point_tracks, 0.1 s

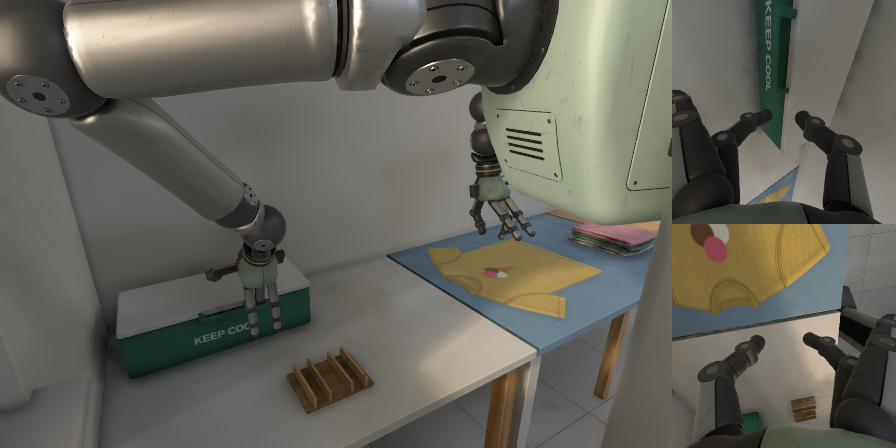R 401 18 972, 15 96 25, 40 17 -90, 44, tips 0 -32 145, 23 101 131, 0 30 147, -23 103 129. L -182 139 814, -26 57 78, -38 -80 46, 26, tips 0 22 145, 23 -101 131, 0 -21 146, -23 -102 129. Base. Camera 573, -3 -94 -34
0: (488.1, 184.3, 0.943)
1: (481.3, 227.8, 1.001)
2: (500.5, 232.4, 0.943)
3: (0.000, -0.032, 0.145)
4: (0.023, 0.101, 0.131)
5: (0.000, 0.030, 0.147)
6: (-0.023, 0.103, 0.129)
10: (256.1, 259.9, 0.721)
11: (248.0, 278.1, 0.825)
12: (253.9, 296.9, 0.804)
13: (0.000, 0.022, 0.145)
14: (0.023, -0.101, 0.131)
15: (0.000, -0.021, 0.146)
16: (-0.023, -0.102, 0.129)
base: (0.000, 0.000, 0.000)

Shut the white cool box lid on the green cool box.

0: (488.0, 184.4, 0.943)
1: (481.1, 227.8, 1.002)
2: (500.4, 232.4, 0.944)
4: (0.023, 0.103, 0.129)
5: (0.000, 0.030, 0.146)
6: (-0.023, 0.102, 0.129)
10: (262.0, 241.2, 0.725)
11: (254.8, 267.3, 0.824)
12: (261.0, 284.5, 0.799)
14: (0.023, -0.103, 0.129)
